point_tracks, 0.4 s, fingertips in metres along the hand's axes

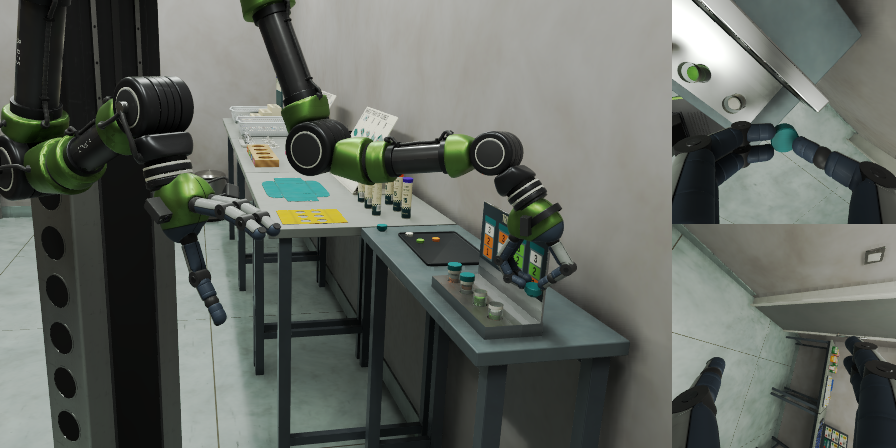R -114 56 770, 64 67 -38, 44 -72 -54, 126, tips 0 -75 146, 12 74 147, -12 74 147. L 331 107 1110, 5 96 27, 75 14 -64, 16, tips 0 17 129, 12 -17 131, -12 -17 131. Base. Camera 484, 3 -97 -26
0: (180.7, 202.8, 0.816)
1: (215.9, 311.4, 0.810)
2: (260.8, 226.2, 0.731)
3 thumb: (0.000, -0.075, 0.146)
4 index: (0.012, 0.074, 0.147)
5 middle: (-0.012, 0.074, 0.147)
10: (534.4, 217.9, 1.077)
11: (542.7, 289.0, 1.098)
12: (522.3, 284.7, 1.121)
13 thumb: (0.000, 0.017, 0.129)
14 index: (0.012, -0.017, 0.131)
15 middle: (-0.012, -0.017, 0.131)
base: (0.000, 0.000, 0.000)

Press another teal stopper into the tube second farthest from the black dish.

0: (181.5, 202.6, 0.816)
1: (216.5, 311.1, 0.811)
2: (261.6, 226.0, 0.731)
10: (484.8, 208.5, 1.174)
11: (492.5, 273.9, 1.193)
12: (481.3, 272.7, 1.205)
13 thumb: (0.000, 0.004, 0.121)
14 index: (0.012, -0.007, 0.125)
15 middle: (-0.012, -0.006, 0.126)
